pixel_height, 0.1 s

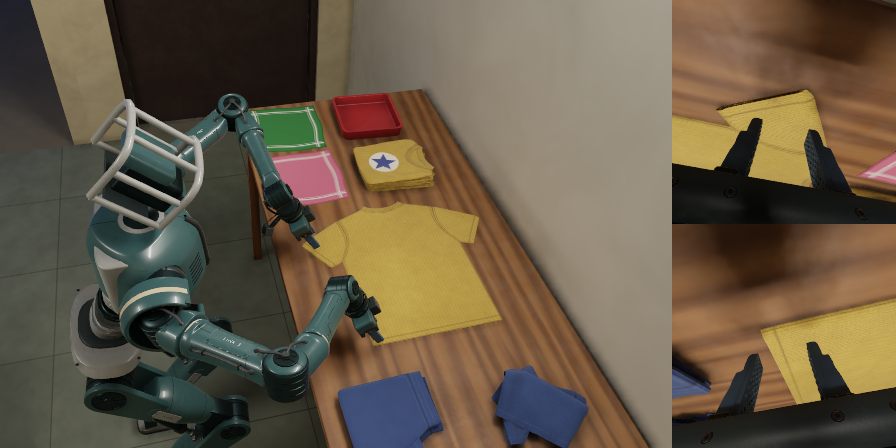R 165 1339 959, 45 89 11, -25 1 97, 48. L -1 1337 1269, 45 88 13, -26 -1 96, 46. Base. Camera 1384, 3 71 70, 100 -5 0

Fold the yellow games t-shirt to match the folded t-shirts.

R376326037502500495500 L313239036501500496500
